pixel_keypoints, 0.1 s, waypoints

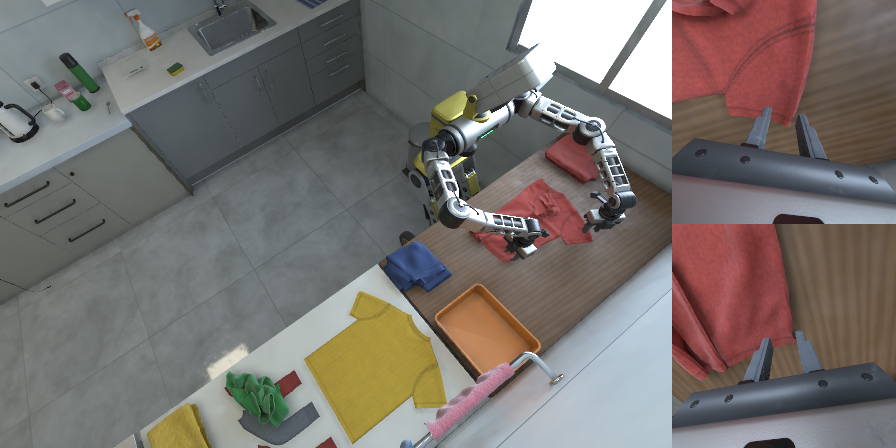R 714 122 1323, 14 50 86, 43 75 -51, 33. L 1042 22 1328, 14 50 85, 99 -7 -12, 35. Base. Camera 1345, -14 -50 -86

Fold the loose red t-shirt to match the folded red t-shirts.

R681527517667539516676555516 L766486519757509517743510517 B501500500
